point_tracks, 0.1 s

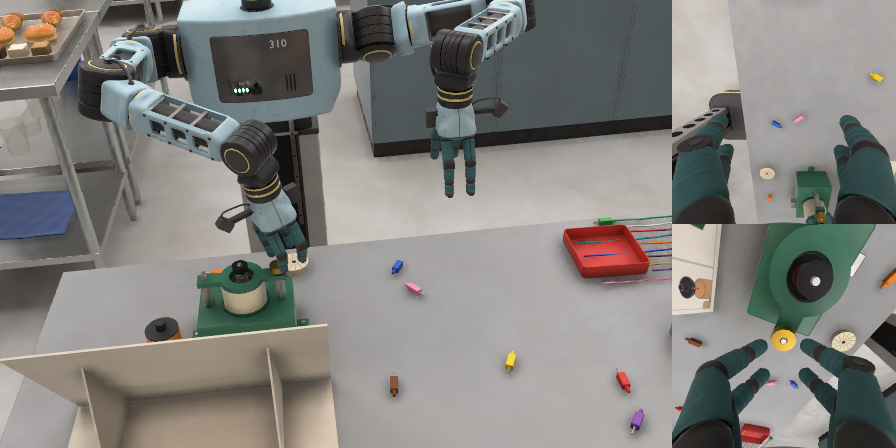R -87 50 1203, 21 75 62, -47 -48 74, 33, tips 18 -25 131, 19 25 131, -19 24 131, -19 -24 131. L 208 -97 1255, 6 82 57, 8 57 -82, 112, tips 19 66 131, 19 -66 131, -19 -66 131, -19 66 131. Base. Camera 885, -6 -82 -57
0: (265.8, 198.1, 1.128)
1: (291.3, 260.1, 1.183)
2: (278.4, 244.3, 1.223)
3: (0.018, -0.025, 0.131)
4: (0.019, 0.025, 0.131)
5: (-0.019, 0.024, 0.131)
6: (-0.019, -0.024, 0.131)
10: (453.6, 107.9, 1.186)
11: (459.2, 188.1, 1.201)
12: (443.4, 151.1, 1.309)
13: (0.019, 0.066, 0.131)
14: (0.019, -0.066, 0.131)
15: (-0.019, -0.066, 0.131)
16: (-0.019, 0.066, 0.131)
base: (0.000, 0.000, 0.000)

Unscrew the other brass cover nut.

0: (265.4, 197.6, 1.130)
1: (282.1, 265.6, 1.173)
2: (288.3, 246.9, 1.215)
4: (0.019, 0.024, 0.131)
10: (453.7, 107.8, 1.186)
11: (459.4, 188.0, 1.201)
12: (443.5, 151.1, 1.309)
